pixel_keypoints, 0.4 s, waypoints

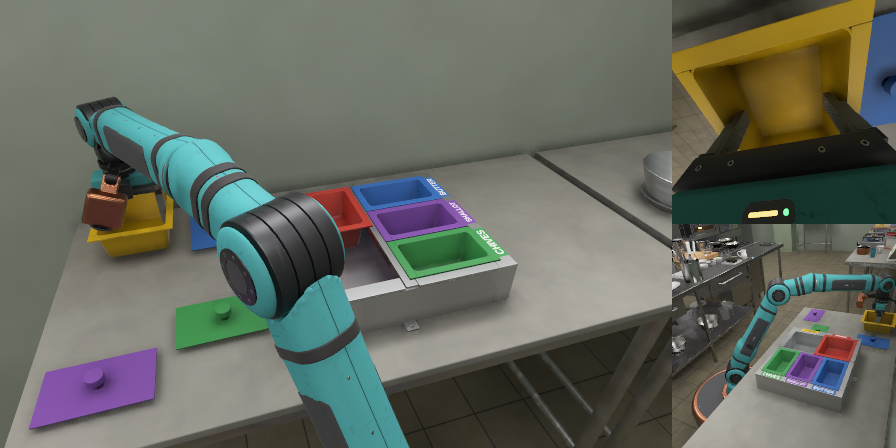R -436 -9 962, 1 82 57, 96 -17 23, 103. Camera 585, -1 -82 -57

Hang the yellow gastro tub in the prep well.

R274356436258444440324432441
